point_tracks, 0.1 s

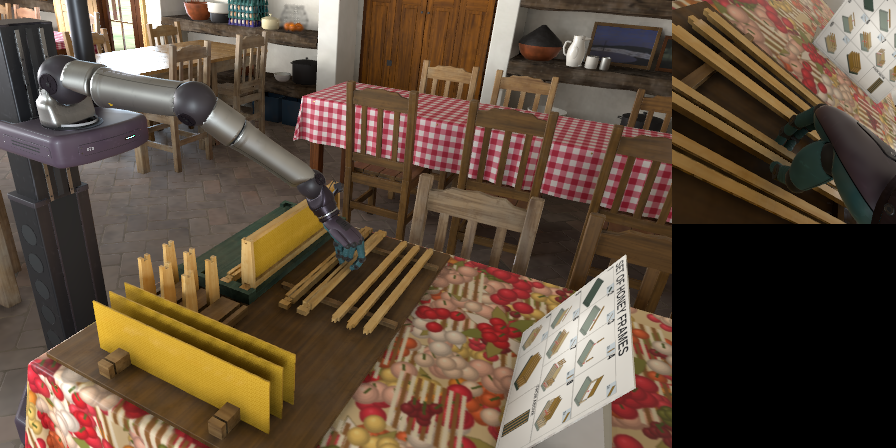R 32 104 1401, -6 89 45, 88 26 -41, 20, tips 15 30 124, 23 65 125, 6 65 125, -10 41 58, -22 41 52. Base. Camera 1526, 5 -89 -45
0: (349.7, 221.8, 1.347)
1: (340.1, 259.2, 1.409)
2: (353.3, 263.5, 1.393)
3: (0.015, 0.030, 0.124)
4: (0.023, 0.065, 0.125)
5: (0.006, 0.065, 0.125)
6: (-0.010, 0.041, 0.058)
7: (-0.022, 0.041, 0.052)
base: (0.000, 0.000, 0.000)

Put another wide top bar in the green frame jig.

0: (350.4, 213.7, 1.336)
1: (343.3, 252.5, 1.395)
2: (351.6, 255.1, 1.385)
3: (0.016, 0.046, 0.119)
4: (0.022, 0.058, 0.123)
5: (0.006, 0.058, 0.122)
6: (-0.010, 0.041, 0.057)
7: (-0.021, 0.041, 0.051)
